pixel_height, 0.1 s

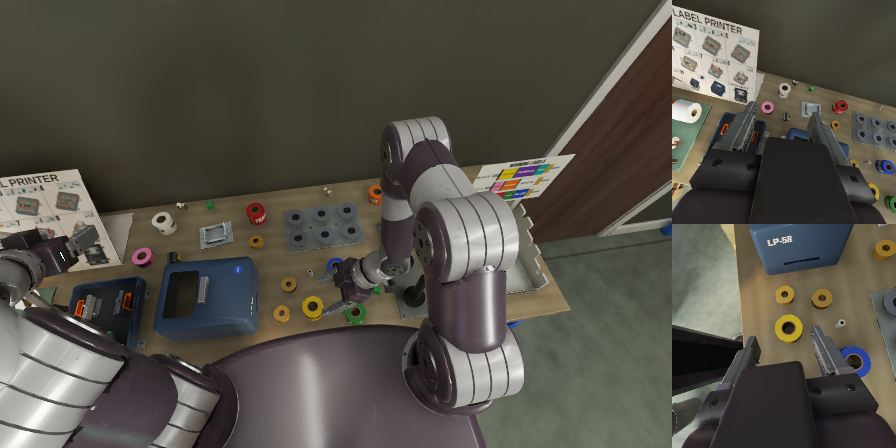R -22 784 281, -65 75 -11, -16 0 99, 72. L -498 524 298, -20 61 76, 97 0 26, 72. Base. Camera 900, 0 85 53, 100 0 0

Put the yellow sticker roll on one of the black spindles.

R326295115500500500500 L067238376500500500500 B500500500
